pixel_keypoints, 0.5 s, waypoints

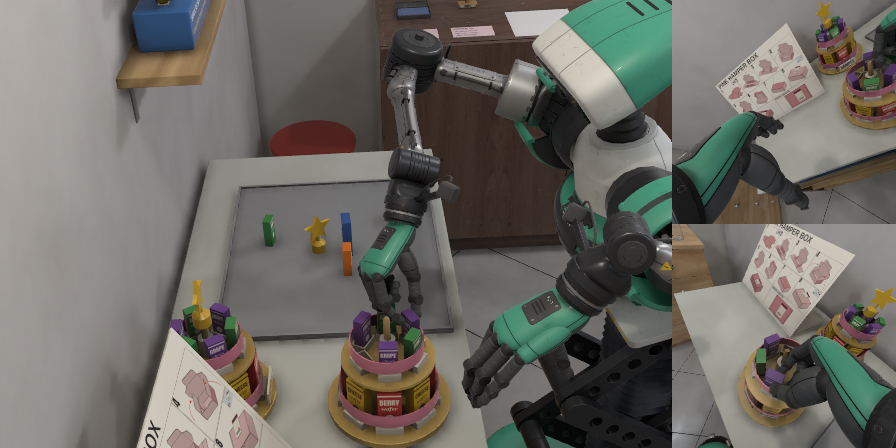R 105 136 1290, 33 91 26, -82 41 -40, 4, tips 19 32 125, 18 60 124, 6 44 74, -10 40 66, -21 39 60. L 221 185 1028, 6 82 57, 99 -13 8, 96, tips 15 12 123, 21 -106 124, 4 -106 125, -13 -107 122, -28 -104 102. Base. Camera 1009, -6 -82 -57

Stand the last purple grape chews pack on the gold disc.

R543527501573629500563638501t500499500i500500500m500500499l500500500 L687612500727716501634736500 B500500500
